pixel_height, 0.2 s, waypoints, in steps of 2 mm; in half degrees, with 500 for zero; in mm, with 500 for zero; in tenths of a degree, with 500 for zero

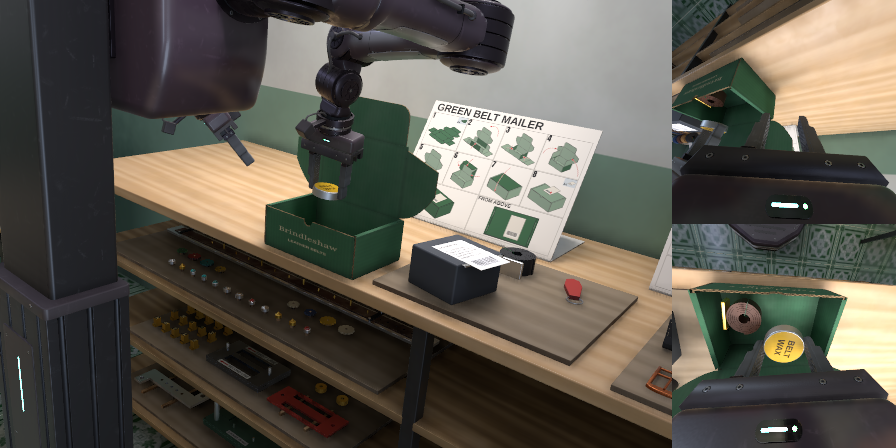R 10 344 1195, -3 98 19, -85 -12 51, 56. L -167 322 1307, 58 79 20, -33 0 94, 40. Base. Camera 1282, 3 33 94, 100 -8 0

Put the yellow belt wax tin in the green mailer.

R304231417496502488490 B500500500
